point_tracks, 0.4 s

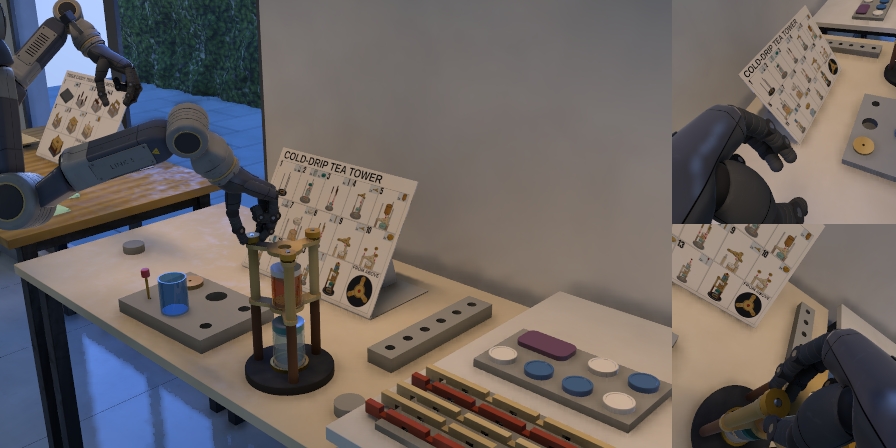R -146 18 1425, 2 94 35, 80 -22 56, 18, tips 15 30 124, 24 64 125, 6 62 125, -10 41 65, -21 39 59. L -506 -285 1881, 3 100 -8, -100 3 -2, 32, tips 15 -24 124, 24 -70 125, 6 -70 125, -10 -40 66, -21 -39 60. Base. Camera 772, -2 -94 -35
0: (247.4, 167.3, 1.384)
1: (241.8, 235.9, 1.415)
2: (260.5, 230.8, 1.436)
3: (0.015, 0.030, 0.124)
4: (0.024, 0.064, 0.125)
5: (0.006, 0.062, 0.125)
6: (-0.010, 0.041, 0.065)
7: (-0.021, 0.039, 0.059)
10: (115.2, 48.6, 1.891)
11: (104.3, 99.8, 1.881)
12: (126.7, 99.2, 1.882)
13: (0.015, -0.024, 0.124)
14: (0.024, -0.070, 0.125)
15: (0.006, -0.070, 0.125)
16: (-0.010, -0.040, 0.066)
17: (-0.021, -0.039, 0.060)
base: (0.000, 0.000, 0.000)

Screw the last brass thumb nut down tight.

0: (246.3, 166.8, 1.384)
1: (244.8, 233.9, 1.421)
2: (255.3, 231.7, 1.430)
3: (0.020, 0.069, 0.104)
4: (0.020, 0.042, 0.116)
5: (0.005, 0.042, 0.115)
6: (-0.010, 0.041, 0.060)
7: (-0.020, 0.040, 0.055)
10: (115.2, 48.6, 1.891)
11: (104.2, 99.7, 1.880)
12: (126.8, 99.2, 1.881)
14: (0.024, -0.071, 0.125)
16: (-0.010, -0.040, 0.065)
